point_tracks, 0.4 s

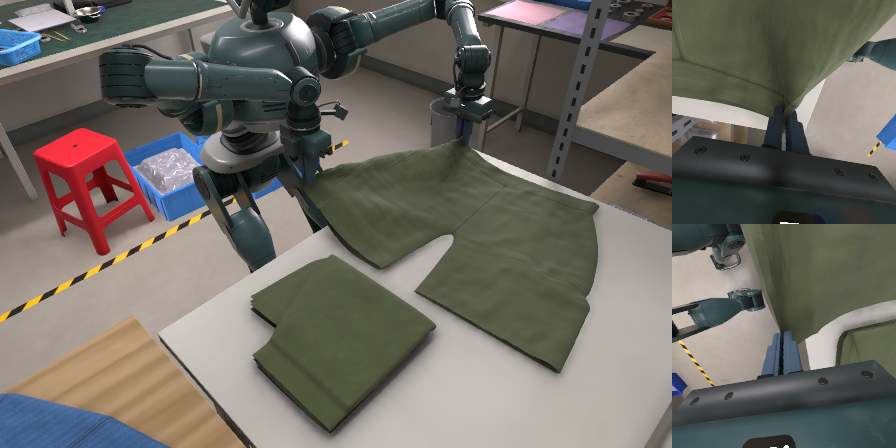R -58 -98 1084, 4 77 64, 69 44 -57, 3. L 323 -215 1289, 4 77 64, -69 -44 57, 7. Base. Camera 1525, -4 -77 -63
0: (303.5, 127.5, 1.008)
1: (304.5, 175.2, 1.091)
2: (311.5, 179.3, 1.078)
10: (467.6, 94.9, 1.212)
11: (457.2, 136.9, 1.297)
12: (465.9, 140.5, 1.281)
base: (0.000, 0.000, 0.000)

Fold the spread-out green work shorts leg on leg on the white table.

0: (294.9, 114.5, 1.008)
1: (296.1, 162.8, 1.092)
2: (303.6, 167.2, 1.078)
10: (456.6, 87.1, 1.225)
11: (447.1, 129.2, 1.309)
12: (454.9, 132.4, 1.295)
